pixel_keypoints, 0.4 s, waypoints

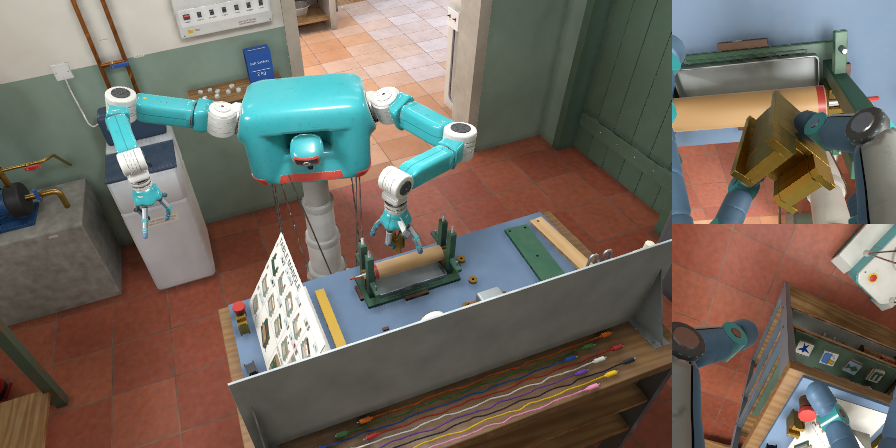R -562 -21 1591, 8 73 68, 99 -2 -10, 46, tips 0 -29 123, 96 0 109, 0 30 123, -96 0 109. L 171 51 1446, 8 74 67, -54 60 -59, 22, tips 0 17 122, 75 0 122, 0 -19 122, -75 0 122. Base. Camera 1292, -8 -73 -67

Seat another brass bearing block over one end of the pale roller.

R308444500310489500332488500i501500500m500500499r499500500 L531468518529517523537512511t500470478i501500500m500540465r500500500 B500500500
